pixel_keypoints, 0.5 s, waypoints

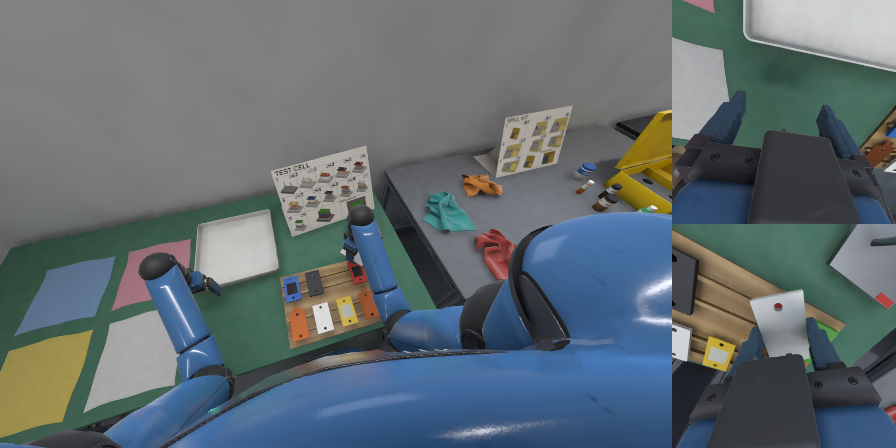R 71 109 843, -1 58 82, 59 -66 47, 56. L -450 239 751, 0 58 81, 96 -23 17, 94. Base. Head -17 54. Camera 1657, 0 -58 -81

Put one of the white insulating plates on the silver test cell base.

R537486526534526522532504523 L346585499 B500500500 E500500
